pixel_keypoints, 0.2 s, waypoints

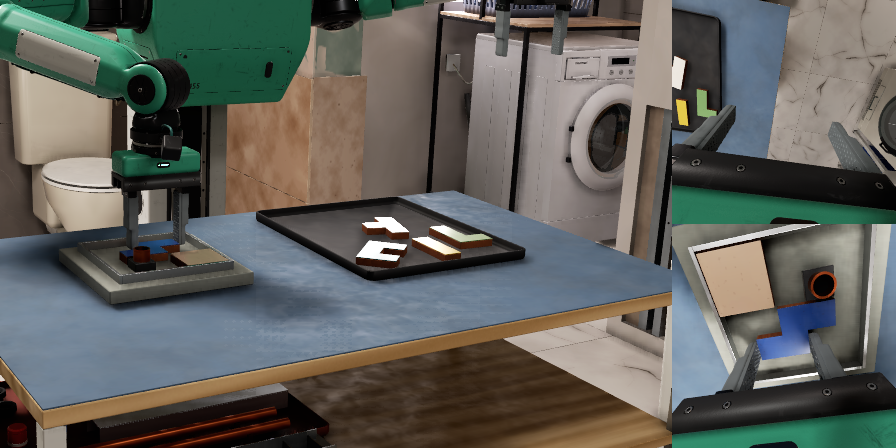R -247 19 1540, -4 97 25, -85 10 -51, 58. L 325 -295 1877, -4 96 26, 86 -10 50, 110. Camera 476, 4 -96 -26

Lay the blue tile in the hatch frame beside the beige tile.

R321393501343516499297524502 L698135500721236500661238500
